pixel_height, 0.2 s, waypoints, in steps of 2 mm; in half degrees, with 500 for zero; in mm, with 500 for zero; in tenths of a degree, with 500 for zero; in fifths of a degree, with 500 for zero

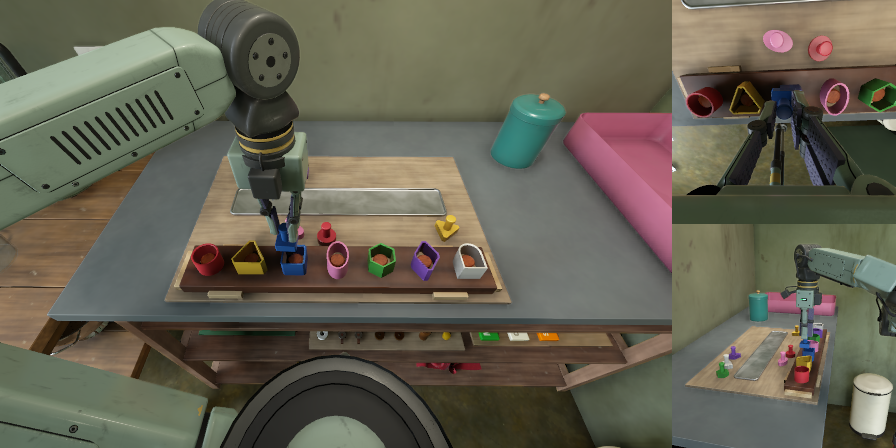R -80 347 294, -1 100 1, 100 1 -6, 17. Base. Head 0 50. Camera 1297, 0 76 65, 100 0 0

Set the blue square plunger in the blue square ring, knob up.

R289231471499496499498 B500500500
